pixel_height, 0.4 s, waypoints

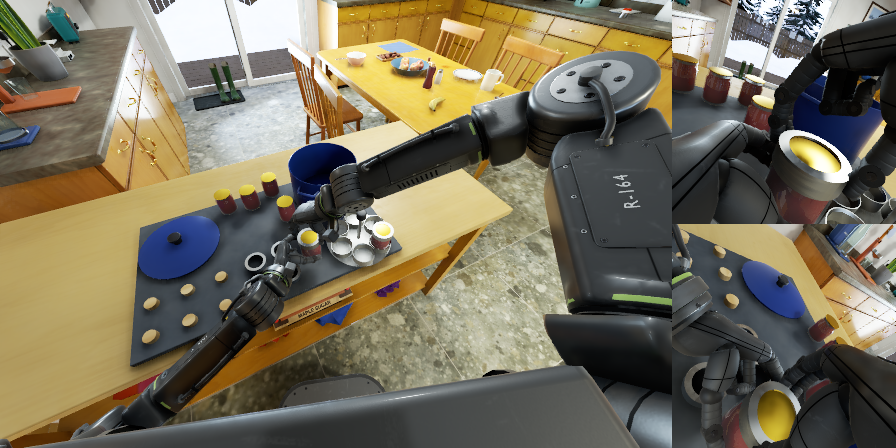R -64 456 321, 2 100 -1, -92 2 39, 49, tips 14 9 105, 19 71 105, 5 70 105, -8 36 47, -19 35 42. L -68 501 320, 72 46 52, 59 0 -81, 62, tips 12 -2 105, 20 -77 105, 5 -77 106, -8 -33 52, -18 -33 48. Base. Camera 583, 0 79 62, 100 0 0

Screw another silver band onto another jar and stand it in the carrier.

R307233131501425503485t503540487i498479496m500481495r500500500l500500500 L308246082500544500501t500500500i500500500m500500500r500500502l500500501 B500500500
